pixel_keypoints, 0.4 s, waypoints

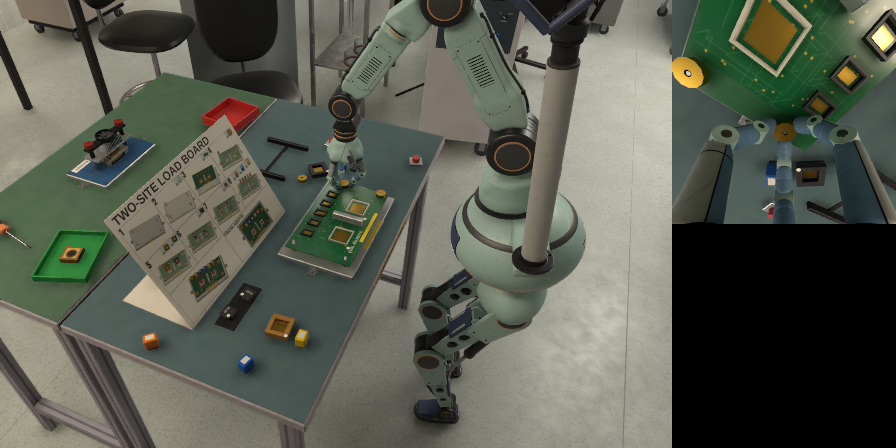R 23 -116 1498, -1 73 69, -96 -20 20, 20, tips 0 -18 147, 18 10 146, -13 8 146. Base. Camera 987, 1 -73 -68

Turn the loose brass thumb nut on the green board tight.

R508382499509440496505432502t500521488i474486484m524486483
